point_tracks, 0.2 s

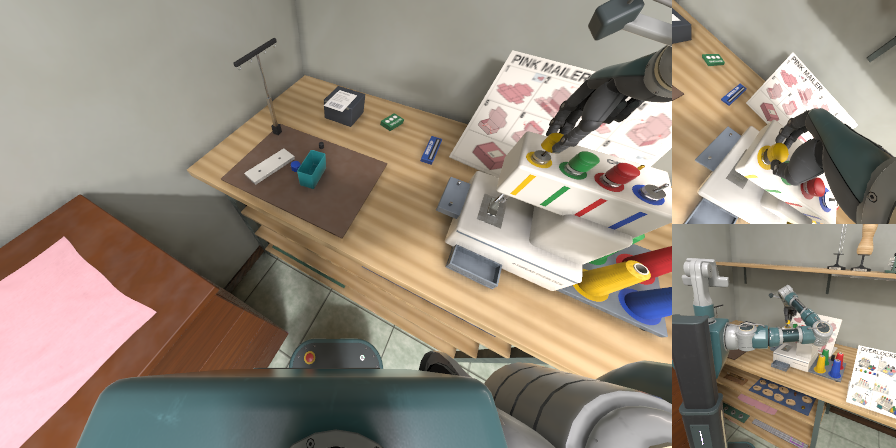R 378 -146 376, 1 51 86, 42 -78 46, 24, tips 16 25 124, 24 64 125, 6 64 126, -10 43 56, -22 41 51. Base. Head 0 59. Camera 542, 0 -52 -86
0: (643.7, 52.4, 0.273)
1: (560.7, 143.9, 0.366)
2: (559.7, 128.2, 0.386)
3: (0.016, 0.025, 0.124)
4: (0.024, 0.064, 0.125)
5: (0.006, 0.064, 0.126)
6: (-0.010, 0.043, 0.056)
7: (-0.022, 0.041, 0.051)
base: (0.000, 0.000, 0.000)
head: (-0.001, 1.027)

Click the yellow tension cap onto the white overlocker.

0: (637.5, 58.7, 0.279)
1: (557.2, 144.5, 0.375)
2: (556.6, 134.0, 0.389)
3: (0.017, 0.038, 0.121)
4: (0.023, 0.059, 0.124)
5: (0.006, 0.057, 0.123)
6: (-0.010, 0.042, 0.056)
base: (0.000, 0.000, 0.001)
